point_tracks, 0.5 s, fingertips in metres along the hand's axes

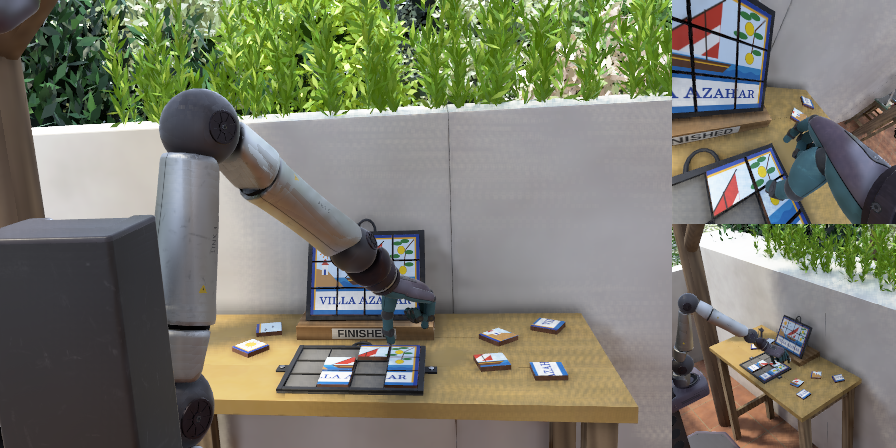R 134 196 1202, 10 92 38, 83 -28 48, 43, tips 15 7 124, 15 87 125, 6 43 74, -10 40 66, -21 39 59. Base. Camera 500, -6 -98 -20
0: (403.7, 270.9, 1.157)
1: (393.9, 335.2, 1.187)
2: (420.4, 322.8, 1.217)
3 thumb: (0.015, 0.007, 0.124)
4 index: (0.015, 0.087, 0.125)
5 middle: (0.006, 0.043, 0.074)
6 ring: (-0.010, 0.040, 0.066)
7 little: (-0.021, 0.039, 0.059)
base: (0.000, 0.000, 0.000)

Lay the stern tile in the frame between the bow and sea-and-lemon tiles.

0: (413.7, 272.9, 1.145)
1: (409.2, 333.6, 1.191)
2: (442.8, 325.7, 1.189)
5 middle: (0.006, 0.044, 0.074)
6 ring: (-0.010, 0.040, 0.065)
